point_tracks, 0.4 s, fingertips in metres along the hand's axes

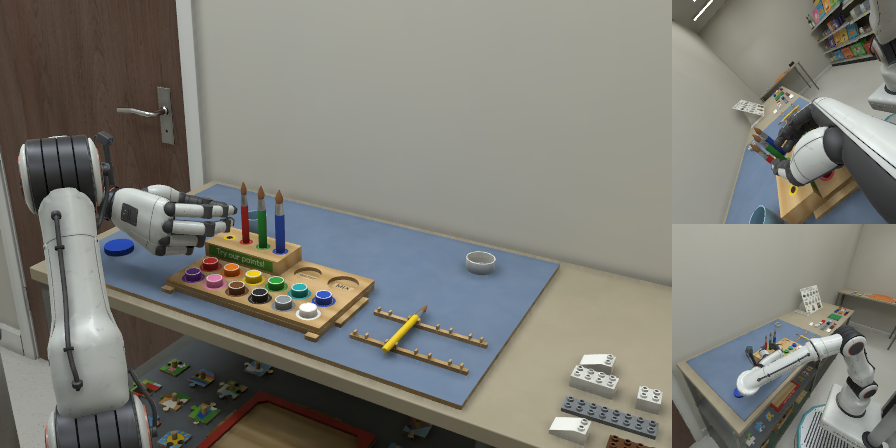R -214 -23 1394, 89 3 46, 42 37 -83, 22, tips 21 44 177, 33 88 178, 9 88 178, -14 57 94, -30 55 85. Base. Camera 677, 1 -91 -41
0: (156.5, 208.1, 1.339)
1: (217.4, 207.0, 1.412)
2: (223.9, 215.0, 1.377)
3 thumb: (0.021, 0.044, 0.177)
4 index: (0.033, 0.088, 0.178)
5 middle: (0.009, 0.088, 0.178)
6 ring: (-0.014, 0.057, 0.094)
7 little: (-0.030, 0.055, 0.085)
base: (0.000, 0.000, 0.000)

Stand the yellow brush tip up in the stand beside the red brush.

0: (158.1, 204.5, 1.303)
1: (219.3, 207.1, 1.379)
2: (226.6, 214.9, 1.344)
3 thumb: (0.021, 0.045, 0.177)
6 ring: (-0.014, 0.058, 0.093)
